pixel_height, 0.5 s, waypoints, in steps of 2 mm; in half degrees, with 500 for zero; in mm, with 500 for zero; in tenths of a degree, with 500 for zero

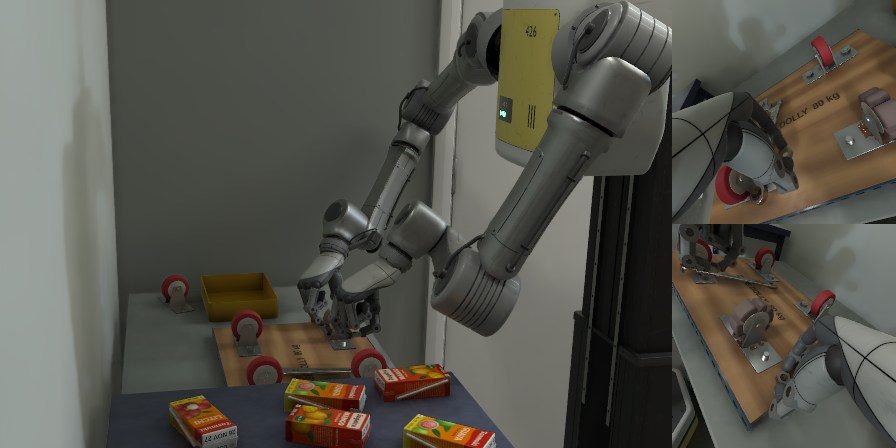R -4 625 1680, 16 96 -23, -69 -5 -72, 10, tips 17 33 121, 18 70 123, 7 49 68, -11 47 60. L 48 574 1479, 0 100 0, 94 0 35, 4, tips 17 -37 122, 18 -65 124, 7 -49 68, -11 -46 60. Base. Camera 1445, 0 24 97, 100 -2 0

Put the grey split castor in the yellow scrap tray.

R329300436504483503501t499498501i500501501m500498508r500497507 L355335435500500500496t500493498i501507497m500501501r500500500
